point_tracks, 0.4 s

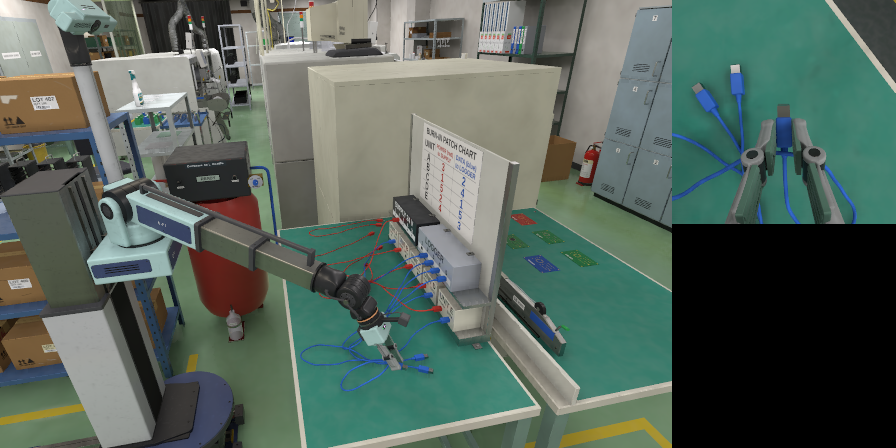R 158 365 1040, 50 85 20, -38 42 -83, 14. Base. Camera 861, -4 -90 -44
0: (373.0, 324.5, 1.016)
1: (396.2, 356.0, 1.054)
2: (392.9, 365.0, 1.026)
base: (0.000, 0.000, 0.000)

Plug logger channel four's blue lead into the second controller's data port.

0: (364.8, 287.2, 1.090)
1: (386.2, 317.7, 1.129)
2: (385.0, 322.2, 1.112)
